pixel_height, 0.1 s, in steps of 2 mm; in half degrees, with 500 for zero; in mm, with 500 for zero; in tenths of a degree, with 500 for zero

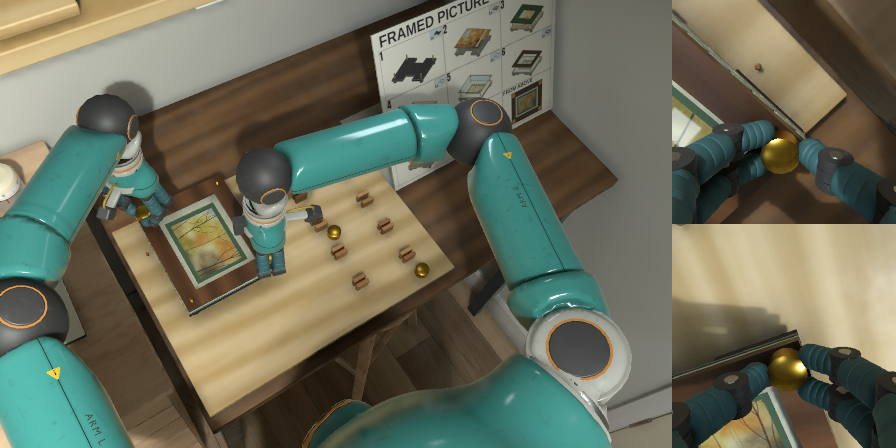R -30 858 409, 0 100 0, 28 0 -96, 17, tips 0 -17 145, 12 17 147, -12 16 145. L -237 858 478, -1 100 0, -96 -1 27, 16, tips 0 17 145, 12 -14 146, -12 -18 147. Base. Camera 1728, 9 87 48, 100 -10 0

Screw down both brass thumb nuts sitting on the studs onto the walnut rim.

R265254435500560500485t500507497i500494498m500497499 L140211435499559500485t500493497i500503499m500506498
